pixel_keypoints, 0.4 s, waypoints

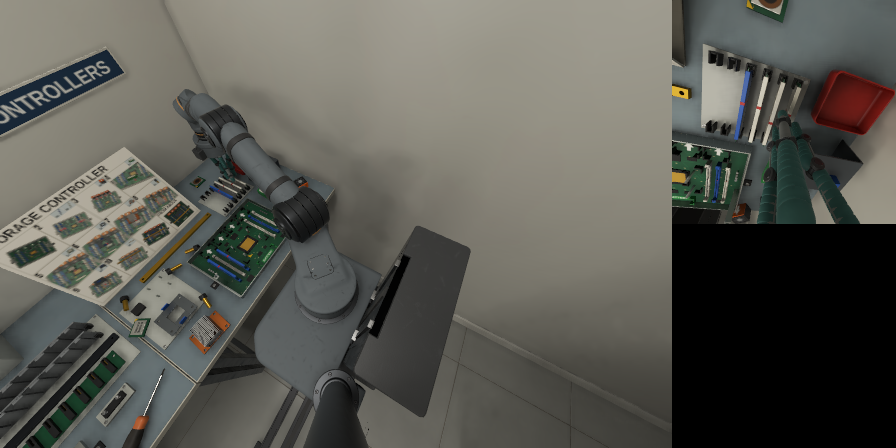R -435 -200 930, 0 52 86, -52 -73 44, 19. Base. Camera 751, 0 -51 -86

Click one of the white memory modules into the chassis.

R385399518398435517395426516 B500500500
